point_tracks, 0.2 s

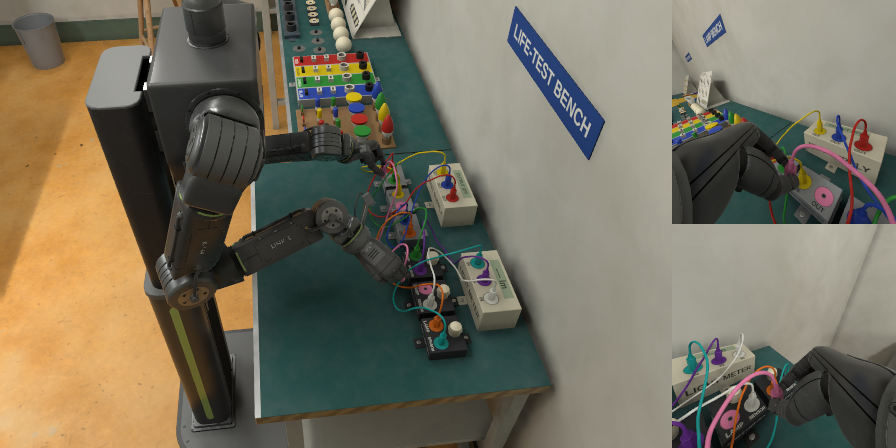R 136 99 1175, 49 43 76, 56 51 -65, 3, tips 14 28 104, 14 50 106, 6 38 52, -8 36 47, -18 35 42. L 115 -135 1408, 53 67 52, -36 73 -58, 3, tips 13 -28 104, 14 -50 106, 6 -38 53, -9 -36 47, -18 -35 43. Base. Camera 1050, 0 -70 -71
0: (375.3, 247.8, 1.084)
1: (396.9, 267.7, 1.182)
2: (404.1, 274.0, 1.167)
3: (0.014, 0.028, 0.104)
4: (0.014, 0.050, 0.106)
5: (0.006, 0.038, 0.052)
6: (-0.008, 0.036, 0.047)
7: (-0.018, 0.035, 0.042)
10: (356.8, 132.3, 1.346)
11: (379.9, 171.8, 1.402)
12: (382.7, 165.6, 1.415)
13: (0.013, -0.028, 0.104)
14: (0.014, -0.050, 0.106)
15: (0.006, -0.038, 0.053)
16: (-0.009, -0.036, 0.047)
17: (-0.018, -0.035, 0.043)
base: (0.000, 0.000, 0.000)

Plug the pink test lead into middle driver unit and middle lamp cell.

0: (380.0, 245.7, 1.111)
1: (406.8, 262.9, 1.204)
2: (411.6, 269.2, 1.191)
3: (0.015, 0.038, 0.101)
4: (0.015, 0.039, 0.102)
5: (0.006, 0.038, 0.053)
7: (-0.018, 0.035, 0.043)
10: (363.7, 141.1, 1.354)
11: (391.4, 177.0, 1.407)
12: (392.4, 171.6, 1.420)
13: (0.014, -0.041, 0.100)
14: (0.015, -0.038, 0.102)
15: (0.006, -0.037, 0.053)
17: (-0.018, -0.034, 0.043)
